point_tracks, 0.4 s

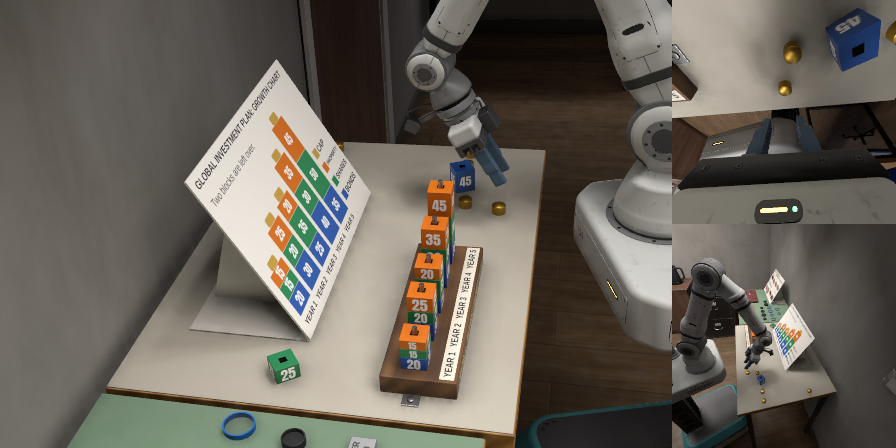R 278 -89 1534, 56 76 33, 25 -54 81, 36. Base. Camera 861, -8 -84 -54
0: (462.3, 114.2, 1.494)
1: (496.8, 178.9, 1.511)
2: (500.1, 162.9, 1.556)
base: (0.000, 0.000, 0.000)

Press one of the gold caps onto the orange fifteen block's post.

0: (463.7, 126.5, 1.508)
1: (497.7, 190.3, 1.527)
2: (500.8, 173.9, 1.572)
